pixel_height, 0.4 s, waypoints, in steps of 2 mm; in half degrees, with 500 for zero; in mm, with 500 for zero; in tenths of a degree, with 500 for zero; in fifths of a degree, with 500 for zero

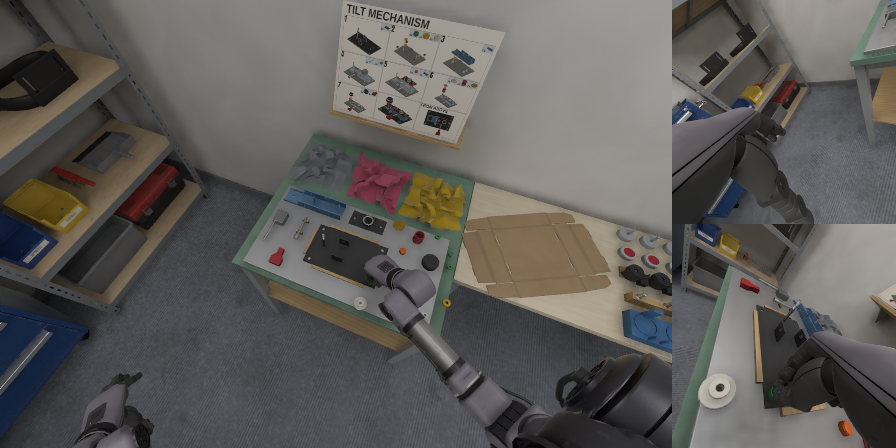R 109 860 297, -4 100 5, -58 -6 81, 0, tips 15 40 125, 21 52 126, 5 51 125, -11 40 66, -27 38 59. L -447 779 -23, 0 100 0, 58 0 -81, 96, tips 15 12 123, 26 -105 124, 5 -106 125, -16 -106 122, -40 -102 103. Base. Head -36 60. Camera 1668, 0 87 50, 100 0 0

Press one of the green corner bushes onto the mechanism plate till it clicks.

R370281395t503524489i499484494m500490494r500500496l500500497 B500500500 E500500
